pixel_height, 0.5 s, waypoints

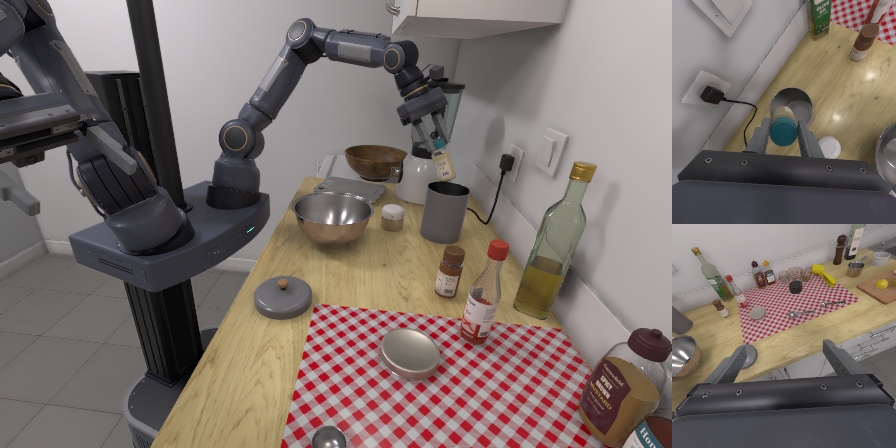R -294 149 388, 79 55 -27, -38 9 -92, 110. L 261 187 853, 48 83 -27, -83 33 -45, 38. Camera 430, 2 44 90, 100 -5 0

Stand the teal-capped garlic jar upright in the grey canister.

R081180281500500500500 L446175162516501549463
